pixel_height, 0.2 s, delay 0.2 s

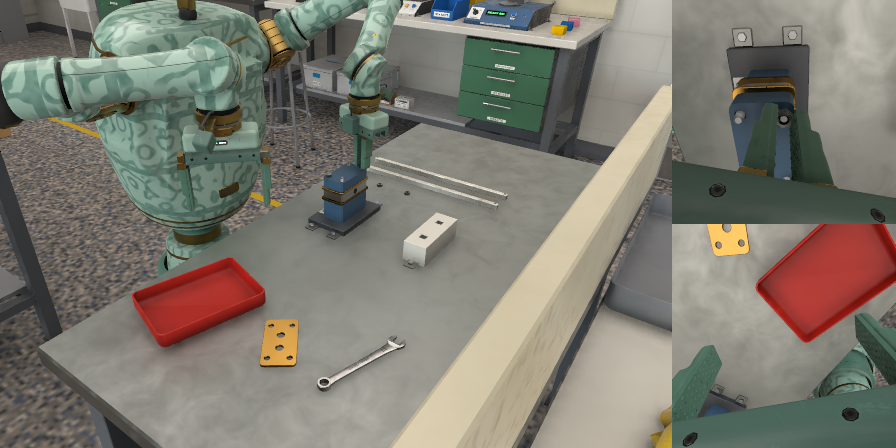R -174 415 772, 0 100 -1, -99 0 -16, 110. L 58 499 1104, 0 100 0, 62 0 -79, 12. Base. Camera 629, 0 51 86, 100 0 0

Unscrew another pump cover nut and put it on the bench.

R228198214 L361161130500528500513 B500500500
